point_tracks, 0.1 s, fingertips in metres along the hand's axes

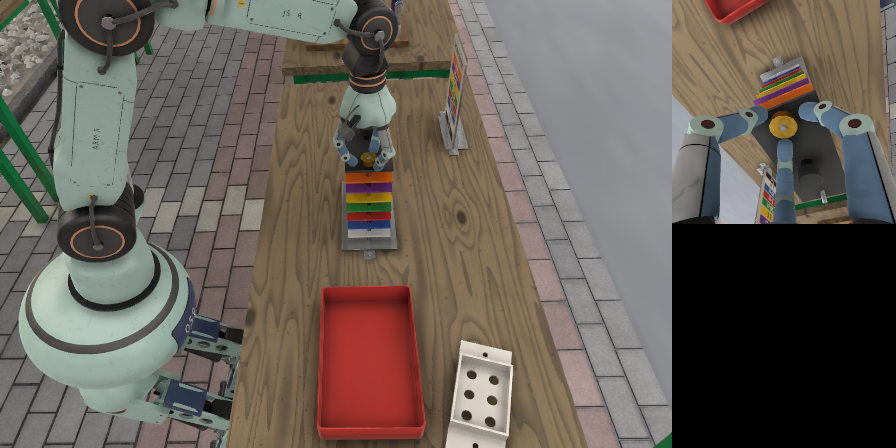R 60 -125 903, 6 68 73, -57 -58 58, 40, tips 0 -28 146, 26 11 147, -23 15 146. Base. Camera 823, -5 -68 -73
0: (366.9, 98.9, 0.815)
1: (377.6, 163.3, 0.886)
2: (357.7, 147.3, 0.920)
3 thumb: (0.000, -0.028, 0.146)
4 index: (0.026, 0.011, 0.147)
5 middle: (-0.023, 0.015, 0.146)
base: (0.000, 0.000, 0.000)

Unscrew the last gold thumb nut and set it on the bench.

0: (367.1, 98.8, 0.816)
1: (370.2, 165.5, 0.883)
2: (364.8, 145.3, 0.923)
3 thumb: (0.000, -0.029, 0.146)
4 index: (0.024, 0.013, 0.147)
5 middle: (-0.023, 0.014, 0.146)
